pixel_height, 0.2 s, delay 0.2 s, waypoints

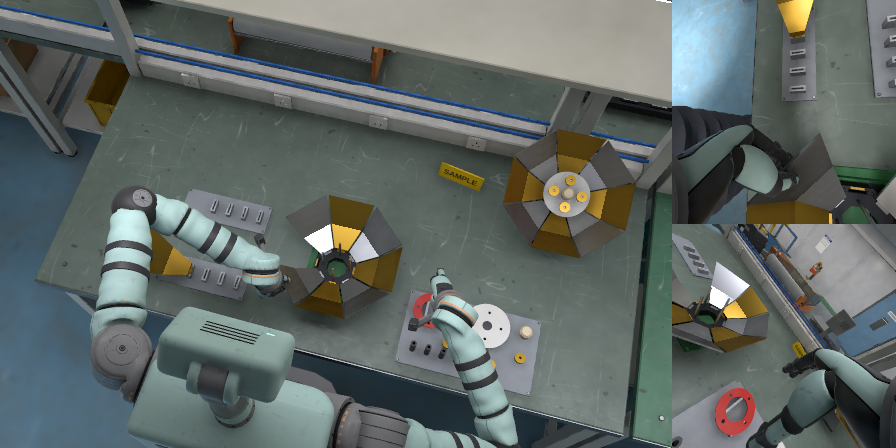R 200 1516 500, 0 100 0, 1 0 100, 81, tips 13 -10 103, 17 85 106, 3 88 105. L -145 1605 571, 58 73 36, 62 -68 39, 0, tips 13 -31 104, 20 -43 106, 6 -43 104. Base. Camera 1718, -1 91 41, 100 1 0

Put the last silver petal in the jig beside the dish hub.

R435298202500500500500t500500500i500502499m500500501 L284282110500500500500t500492498i499503499m500502499 B500501501
